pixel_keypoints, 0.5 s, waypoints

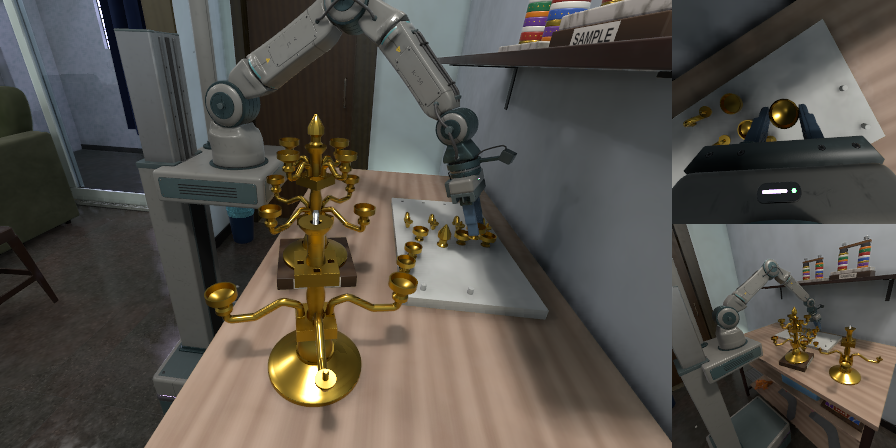R 316 4 731, 28 93 24, -55 36 -75, 41. Base. Camera 439, 3 -89 -45

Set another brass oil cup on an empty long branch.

R603390242620483254610498253 B500500500
